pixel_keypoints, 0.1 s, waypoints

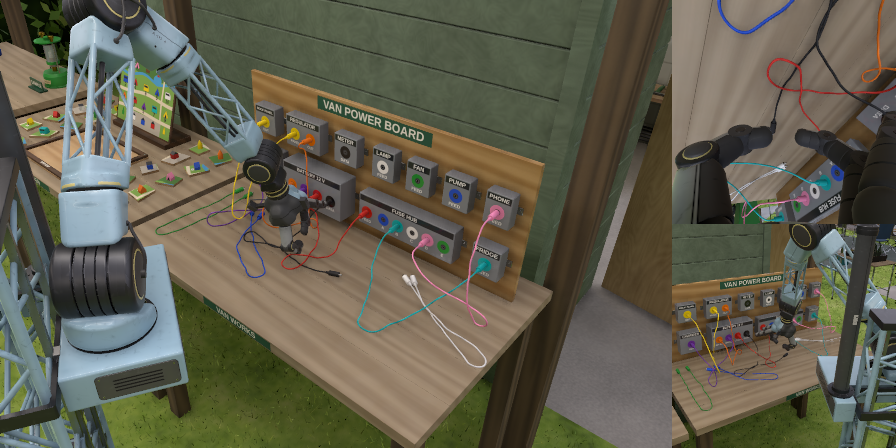R -90 41 1543, 30 68 67, 24 -74 63, 27, tips 0 -26 157, 30 124 157, 0 24 160, -30 122 159. Base. Camera 985, 1 -84 -54

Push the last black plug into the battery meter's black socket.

R450475502462534497468519495t500500500i500500500m500500500r500504496 B500500500
